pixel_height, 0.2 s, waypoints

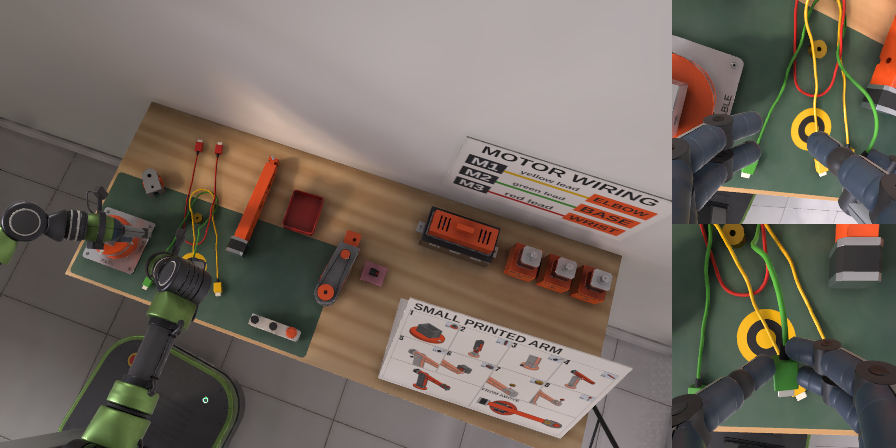R -336 1187 252, 6 96 27, 97 0 -24, 10, tips 0 -14 145, 12 10 147, -12 15 147. L -446 1142 313, 30 94 15, 95 -28 -12, 31, tips 0 25 146, 12 -23 147, -12 -23 147. Base. Camera 1285, -1 96 28, 100 1 0

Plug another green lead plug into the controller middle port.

R207257101522486489490t500511496i500490496m500490497 L134259118487526527501t500500500i500500500m500500500 B500500500
